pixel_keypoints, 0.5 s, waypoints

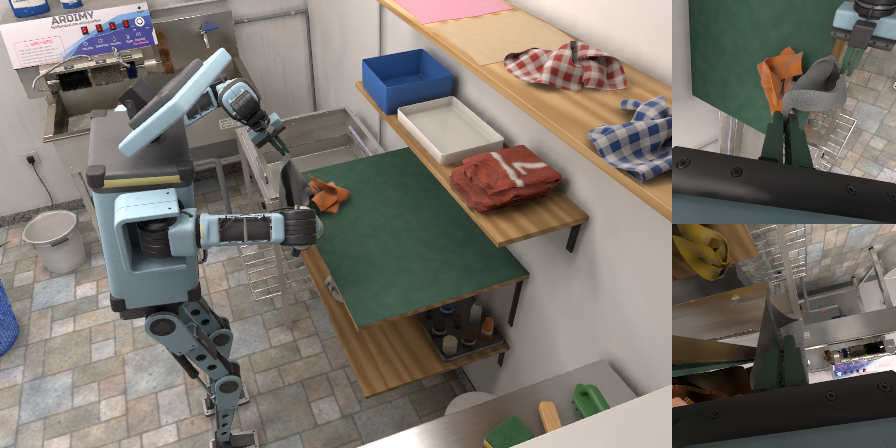R -157 2 1918, -21 -5 98, -95 24 -19, 4. L -170 -240 1808, 50 57 65, -80 59 10, 4. Base. Camera 2092, -5 -77 -64

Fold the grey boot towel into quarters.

R459502500458497500450501499 L426352500446391500449387500 B500500500
